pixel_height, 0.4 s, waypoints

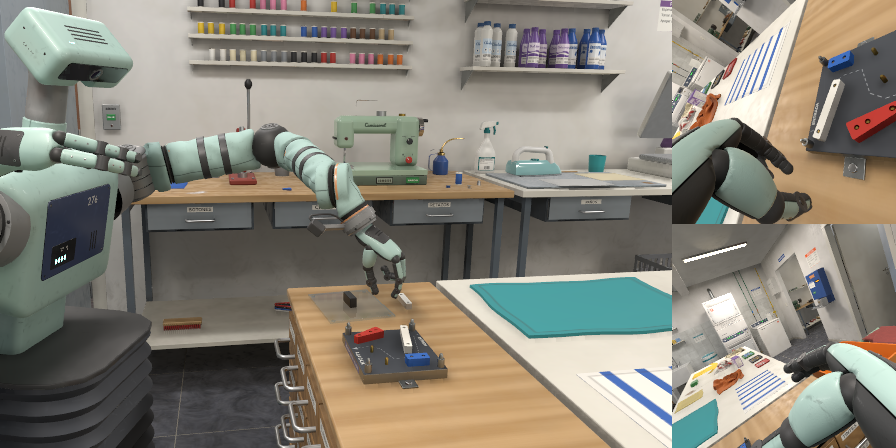R -246 80 650, 65 30 70, 75 -10 -65, 81, tips 13 -10 103, 18 89 104, 3 90 105. L 91 338 1000, 5 99 11, -89 0 45, 13, tips 13 -21 105, 13 -57 105, 5 -37 62. Base. Camera 411, 0 22 98, 100 -2 0

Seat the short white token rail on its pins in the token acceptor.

R107161331500500500500 L393280072463470513499t500500500i500501500m500500500 B500500500
